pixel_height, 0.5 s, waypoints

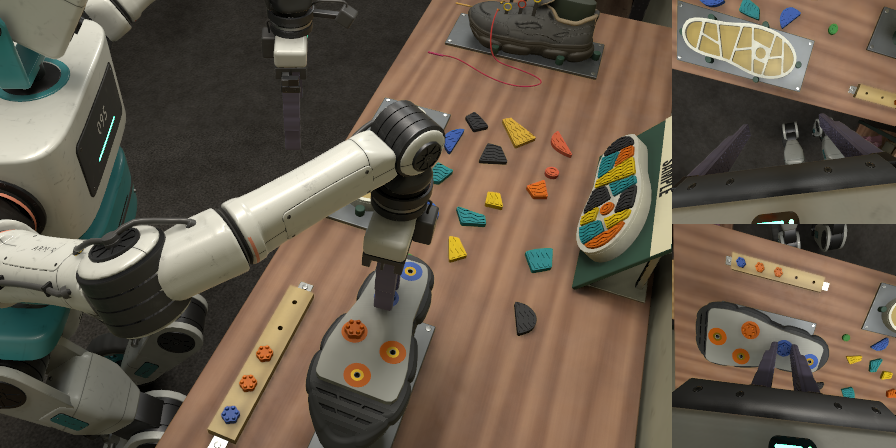R 81 703 531, 0 100 0, 30 0 96, 24. L -56 712 904, 0 100 0, 1 0 -100, 128. Base. Camera 897, 2 74 68, 100 -2 0

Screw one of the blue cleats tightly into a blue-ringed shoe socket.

R386290193500635500492 L293115185 B500500500
